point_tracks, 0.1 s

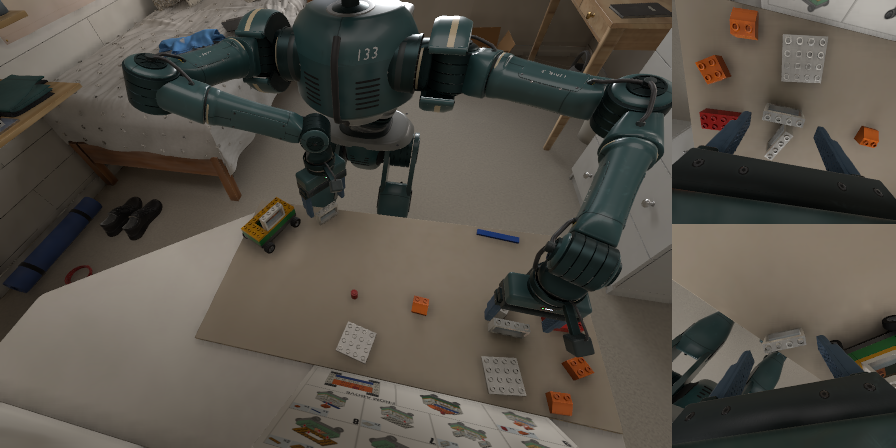R -26 -56 780, 7 61 79, -78 53 -34, 88. L 334 175 562, 7 61 79, -96 -16 21, 88. Base. Camera 653, -7 -61 -79
0: (319.4, 165.6, 0.685)
1: (341.0, 190.6, 0.798)
2: (307.6, 212.2, 0.762)
10: (548.4, 289.7, 0.468)
11: (485.7, 311.8, 0.574)
12: (549.8, 324.9, 0.551)
base: (0.000, 0.000, 0.000)

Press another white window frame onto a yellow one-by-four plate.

0: (320.3, 171.6, 0.699)
1: (341.4, 195.3, 0.813)
2: (308.7, 216.7, 0.776)
10: (548.2, 289.9, 0.468)
11: (485.5, 311.9, 0.574)
12: (549.6, 325.1, 0.551)
